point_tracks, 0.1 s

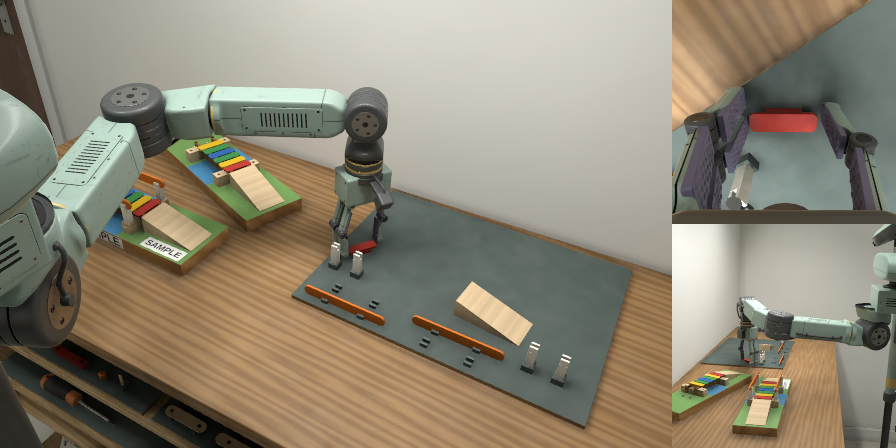R 42 26 1077, -2 80 59, 90 -25 37, 63. Base. Camera 693, 2 -80 -60
0: (361.4, 181.8, 1.005)
1: (337.8, 243.4, 1.062)
2: (378.1, 231.8, 1.092)
base: (0.000, 0.000, 0.000)

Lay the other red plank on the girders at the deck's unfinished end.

0: (361.3, 181.7, 1.006)
1: (347.6, 240.5, 1.069)
2: (368.5, 234.5, 1.085)
